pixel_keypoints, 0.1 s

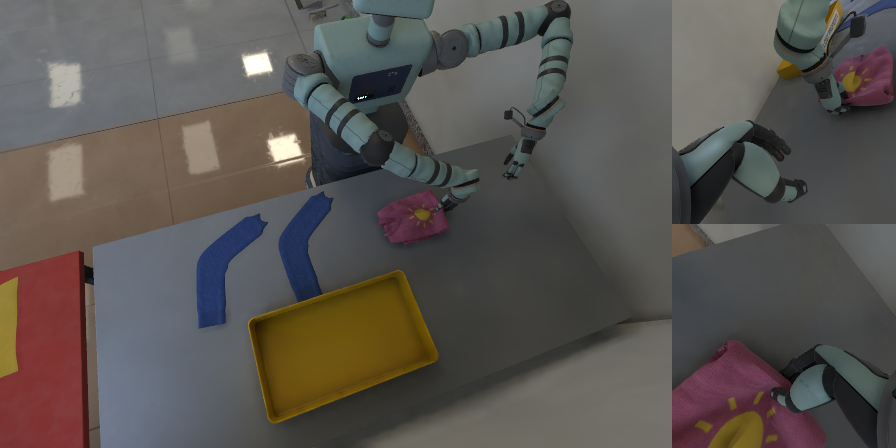R 359 -52 1083, -51 47 72, 81 -3 59, 0, tips 14 36 103, 18 47 105, 4 46 104. L 547 -177 996, -5 39 92, 20 -90 39, 37, tips 13 -14 104, 18 -64 105, 3 -64 105. Base. Camera 998, 4 -39 -92

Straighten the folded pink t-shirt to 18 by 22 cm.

R628450505598477507603477507t500512495i499491496m500497498 L691382500668407498668425502t500500500i500501500m500500500 B500500500
